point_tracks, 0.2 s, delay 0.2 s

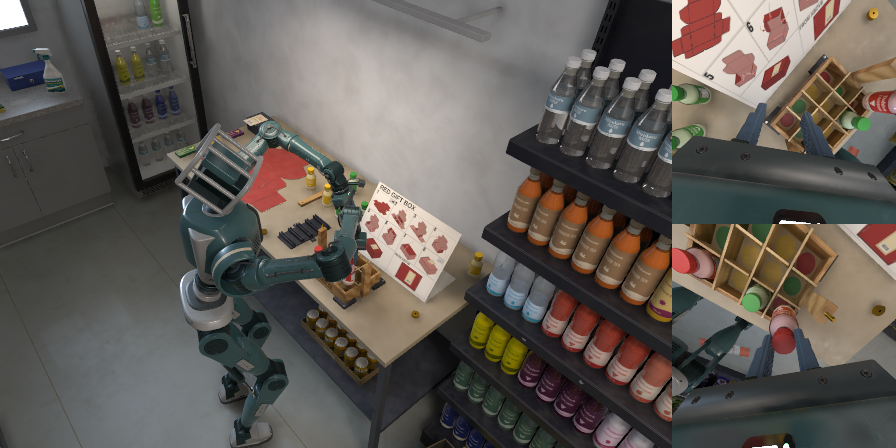R 48 130 1827, -2 76 65, 100 6 -5, 29. L 62 -30 1991, 34 80 50, -34 60 -72, 48. Base. Camera 2331, 3 -76 -65
0: (349.6, 234.2, 1.749)
1: (341.7, 258.8, 1.828)
2: (355.2, 259.7, 1.826)
10: (340.8, 190.0, 1.930)
11: (348.1, 220.7, 1.966)
12: (353.7, 210.3, 2.015)
base: (0.000, 0.000, 0.000)

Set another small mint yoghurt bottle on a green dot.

0: (348.1, 234.0, 1.756)
1: (340.5, 258.3, 1.836)
2: (353.2, 259.3, 1.833)
10: (349.5, 177.4, 2.000)
11: (356.3, 206.8, 2.042)
12: (359.1, 196.6, 2.094)
